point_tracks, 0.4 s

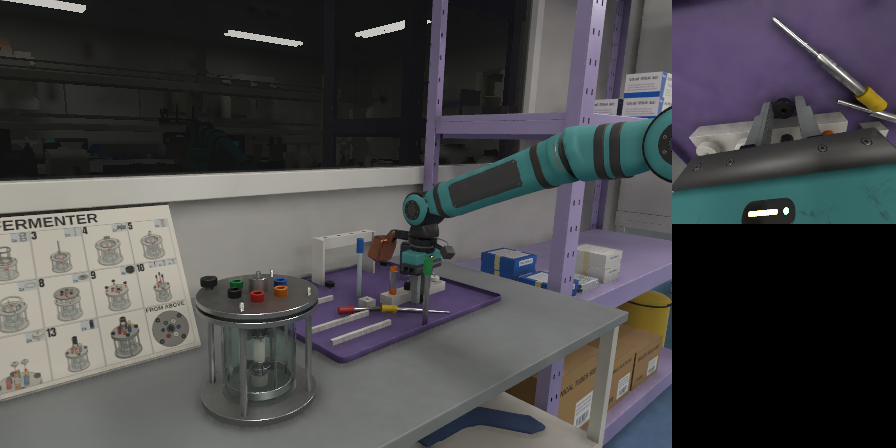R 212 182 1154, -2 98 19, -69 12 -71, 31. Base. Camera 1212, 2 -98 -19
0: (421.4, 248.9, 1.132)
1: (424.5, 292.9, 1.172)
2: (413.2, 297.6, 1.136)
base: (0.000, 0.000, 0.000)

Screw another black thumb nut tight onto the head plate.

0: (421.5, 246.1, 1.131)
1: (421.3, 291.6, 1.160)
2: (416.8, 293.4, 1.146)
